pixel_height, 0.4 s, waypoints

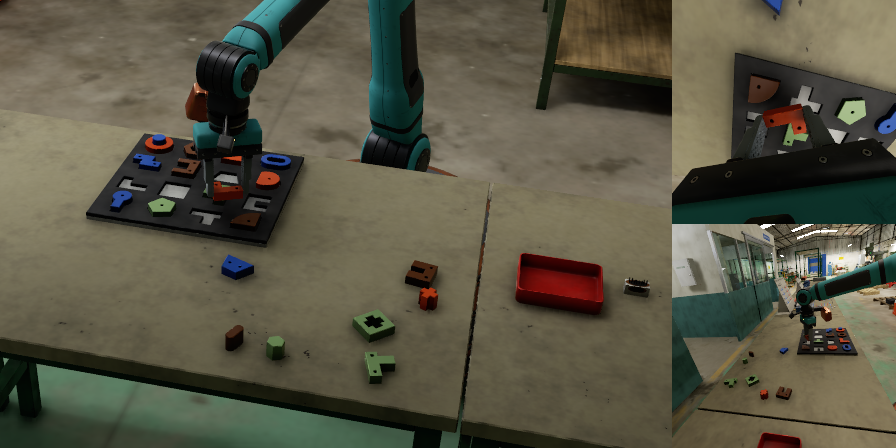R -131 966 1571, 0 100 0, -96 0 -27, 51. Camera 1040, 3 55 84, 100 -6 0

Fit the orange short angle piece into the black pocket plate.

R147165068500543501490
